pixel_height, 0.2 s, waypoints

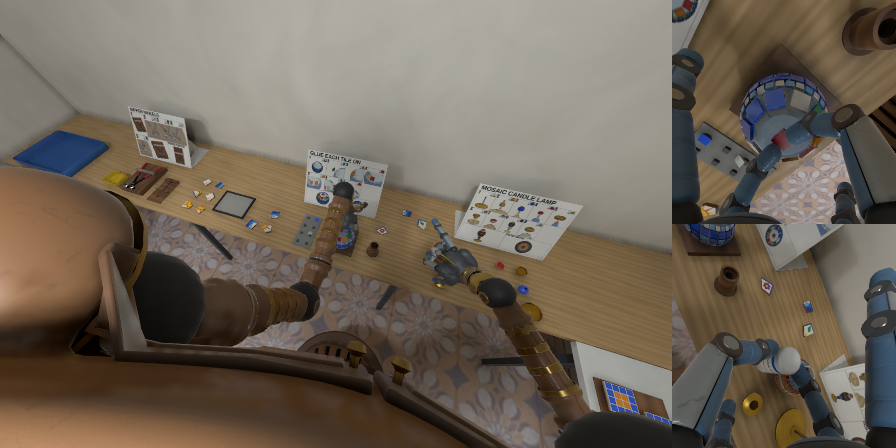R 379 785 369, -15 67 73, 98 0 20, 26, tips 0 -22 178, 127 0 173, 0 23 179, -116 0 177. L 26 928 560, 0 100 2, 93 1 -36, 15, tips 0 17 163, 122 0 174, 0 -18 162, -127 0 172. Base. Head 18 57. Camera 1040, 0 84 54, 100 0 0

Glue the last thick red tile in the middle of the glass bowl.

R434252255500501500485t500510495i503500498m500486493r500500500 L341229110500499500503t500502500i501500500m500499500r499500500 B500500500 E495501
